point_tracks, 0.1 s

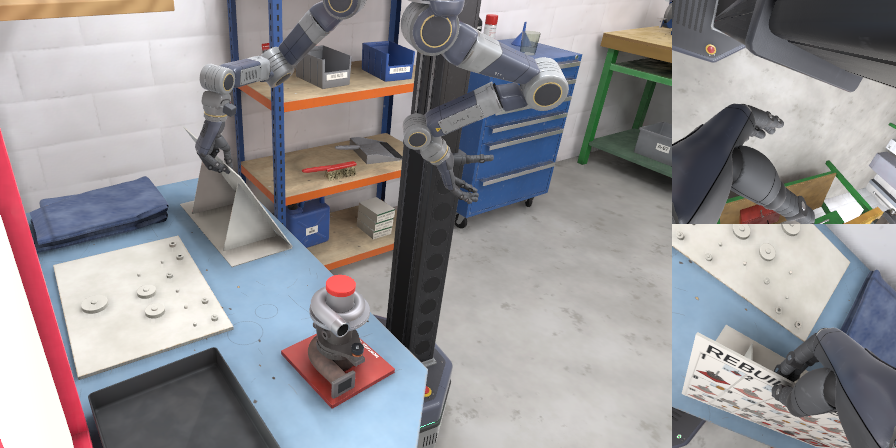R -297 -154 1481, 40 65 65, -78 61 -12, 0, tips 15 40 124, 24 51 126, 6 52 124, -10 43 56, -22 42 51. L 381 -127 1436, 99 14 10, 17 -70 -70, 96, tips 15 12 123, 21 -106 124, 4 -106 125, -13 -107 122, -28 -104 102. Base. Camera 869, 3 -86 -50
0: (200.8, 132.8, 1.403)
1: (228.6, 164.0, 1.482)
2: (222.6, 168.4, 1.480)
3: (0.015, 0.040, 0.124)
4: (0.024, 0.051, 0.126)
5: (0.006, 0.052, 0.124)
6: (-0.010, 0.043, 0.056)
7: (-0.022, 0.042, 0.051)
10: (435.7, 167.8, 1.425)
11: (487.8, 157.4, 1.396)
12: (472.3, 190.9, 1.477)
13: (0.015, 0.012, 0.123)
14: (0.021, -0.106, 0.124)
15: (0.004, -0.106, 0.125)
16: (-0.013, -0.107, 0.122)
17: (-0.028, -0.104, 0.102)
base: (0.000, 0.000, 0.000)

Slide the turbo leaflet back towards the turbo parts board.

0: (202.7, 137.7, 1.374)
1: (231.1, 169.4, 1.452)
2: (225.0, 173.9, 1.450)
3: (0.020, 0.076, 0.104)
4: (0.018, 0.031, 0.116)
5: (0.005, 0.037, 0.115)
7: (-0.021, 0.042, 0.051)
10: (435.7, 167.9, 1.424)
11: (487.9, 157.6, 1.396)
12: (472.3, 191.0, 1.477)
